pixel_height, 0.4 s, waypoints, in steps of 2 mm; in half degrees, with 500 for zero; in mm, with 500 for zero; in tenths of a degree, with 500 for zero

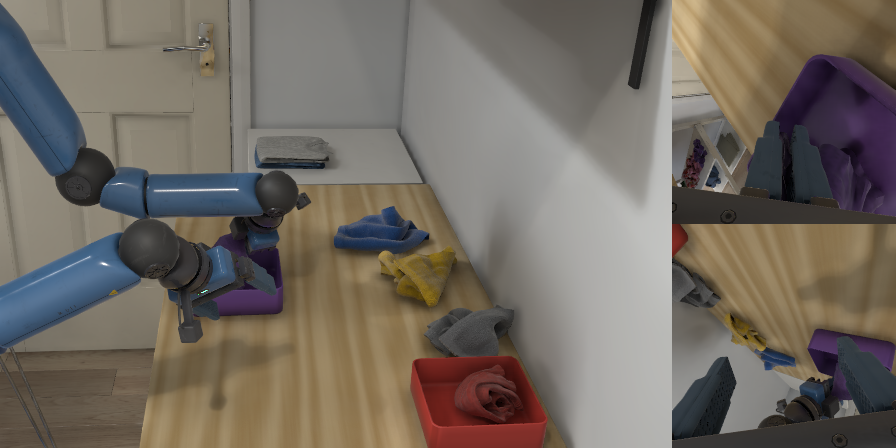R -121 638 1081, 44 66 61, -86 51 7, 89. L -152 734 1438, -32 74 59, 35 67 -66, 11. Base. Camera 1590, 1 43 90, 100 -3 0

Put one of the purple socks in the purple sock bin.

L243263410497500498497 B500500500
